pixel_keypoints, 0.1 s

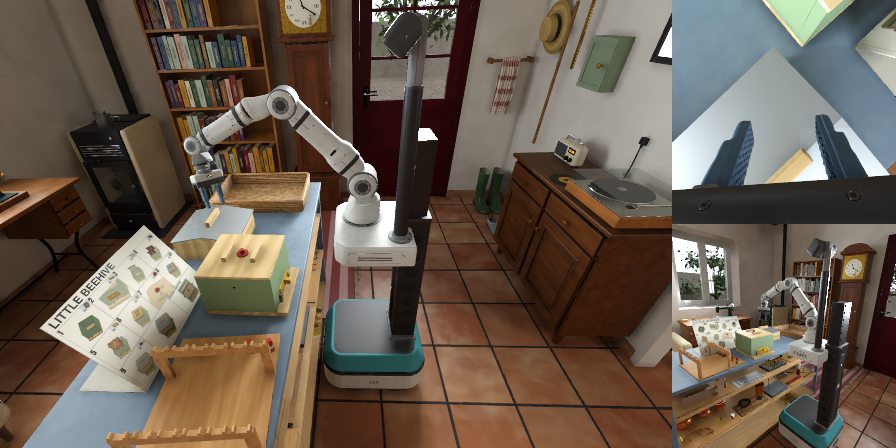R -473 -82 1228, 20 94 28, -65 34 -67, 50. Base. Camera 1647, -4 -83 -55

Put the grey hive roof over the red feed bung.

R371420533386463510368467519
